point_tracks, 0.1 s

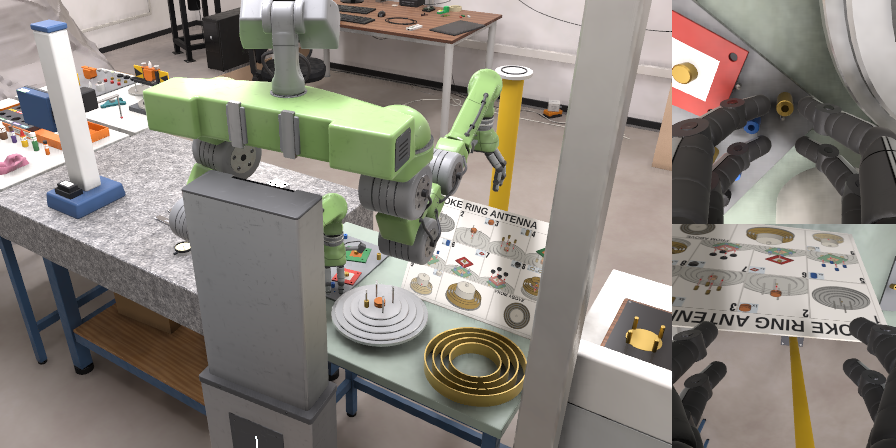R 370 -117 1761, 2 86 50, -88 -22 41, 100, tips 18 -58 146, 18 58 147, -18 58 147, -18 -58 147. L -5 176 1898, 2 87 50, 5 50 -87, 20, tips 18 18 147, 18 -18 147, -18 -18 146, -18 18 147. Base. Camera 1139, -2 -86 -50
0: (479.1, 136.3, 1.701)
1: (497.5, 183.0, 1.736)
2: (453.4, 174.3, 1.786)
3: (0.018, -0.058, 0.146)
4: (0.018, 0.058, 0.147)
5: (-0.018, 0.058, 0.147)
6: (-0.018, -0.058, 0.147)
10: (332.2, 249.2, 1.838)
11: (333.5, 289.1, 1.880)
12: (332.8, 280.9, 1.915)
13: (0.018, 0.018, 0.147)
14: (0.018, -0.018, 0.147)
15: (-0.018, -0.018, 0.146)
16: (-0.018, 0.018, 0.147)
base: (0.000, 0.000, 0.000)

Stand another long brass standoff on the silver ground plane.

0: (479.1, 136.3, 1.700)
1: (497.6, 183.0, 1.736)
2: (453.3, 174.3, 1.786)
3: (0.018, -0.058, 0.147)
10: (332.1, 249.8, 1.837)
11: (333.4, 289.5, 1.881)
12: (332.7, 281.3, 1.915)
15: (-0.018, -0.017, 0.146)
16: (-0.018, 0.017, 0.147)
